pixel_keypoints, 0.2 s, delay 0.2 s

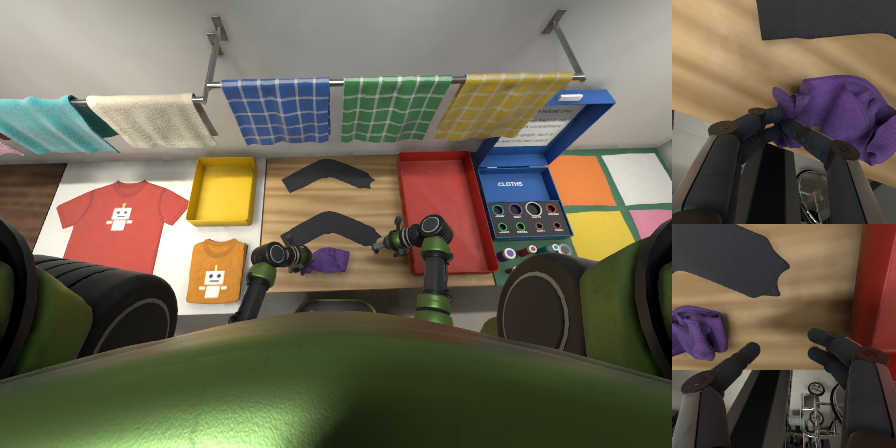R 180 96 943, -14 36 92, 99 5 13, 52, tips 0 -35 145, 12 34 146, -12 34 146. L -122 149 960, 0 36 93, 93 -33 13, 0, tips 0 6 142, 12 -8 144, -12 -8 144. Base. Head 0 69. Camera 1016, 0 -36 -93

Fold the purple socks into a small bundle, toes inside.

R561524500539538499560540501t500500500 L466541482473553484468556485t500490495i500509496m500509496 B500500500 E501499
